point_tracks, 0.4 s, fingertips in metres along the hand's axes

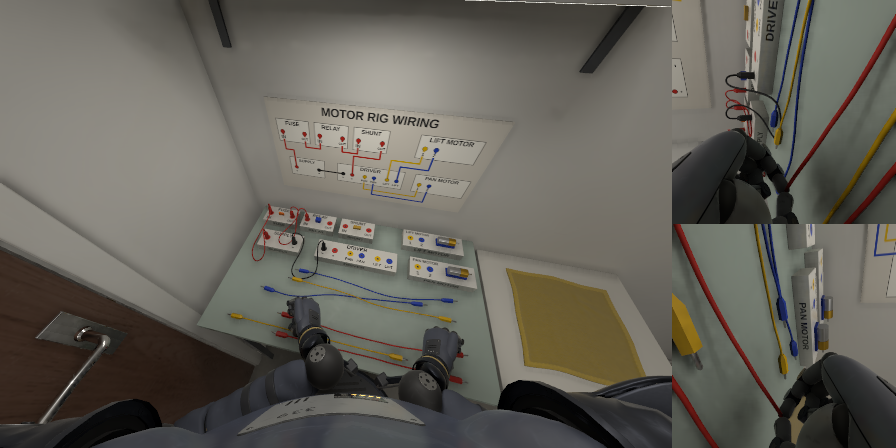R 285 323 562, 70 51 50, 12 -77 62, 0, tips 18 37 107, 19 51 108, 7 44 71, -10 40 63, -21 39 57. L -119 255 617, -68 31 66, -24 76 -61, 0, tips 18 -39 107, 19 -52 108, 6 -43 72, -10 -40 64, -21 -40 58. Base. Camera 676, 0 -63 -78
0: (424.6, 339.5, 0.502)
1: (449.4, 356.2, 0.556)
2: (447.8, 347.2, 0.568)
3 thumb: (0.018, 0.037, 0.107)
4 index: (0.019, 0.051, 0.108)
5 middle: (0.007, 0.044, 0.071)
6 ring: (-0.010, 0.040, 0.063)
7 little: (-0.021, 0.039, 0.057)
10: (319.5, 313.5, 0.538)
11: (290.3, 319.1, 0.611)
12: (292.9, 311.8, 0.623)
13 thumb: (0.018, -0.039, 0.107)
14 index: (0.019, -0.052, 0.108)
15 middle: (0.006, -0.043, 0.072)
16 ring: (-0.010, -0.040, 0.064)
17 little: (-0.021, -0.040, 0.058)
base: (0.000, 0.000, 0.000)

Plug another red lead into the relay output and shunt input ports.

0: (425.3, 339.1, 0.500)
1: (450.0, 356.0, 0.554)
2: (448.4, 346.9, 0.566)
3 thumb: (0.018, 0.042, 0.104)
4 index: (0.019, 0.048, 0.106)
5 middle: (0.007, 0.044, 0.067)
6 ring: (-0.011, 0.041, 0.059)
7 little: (-0.021, 0.040, 0.055)
10: (319.7, 313.1, 0.536)
11: (290.4, 318.8, 0.609)
12: (293.0, 311.4, 0.621)
13 thumb: (0.018, -0.043, 0.105)
14 index: (0.020, -0.048, 0.106)
15 middle: (0.006, -0.043, 0.068)
16 ring: (-0.010, -0.041, 0.060)
17 little: (-0.021, -0.041, 0.055)
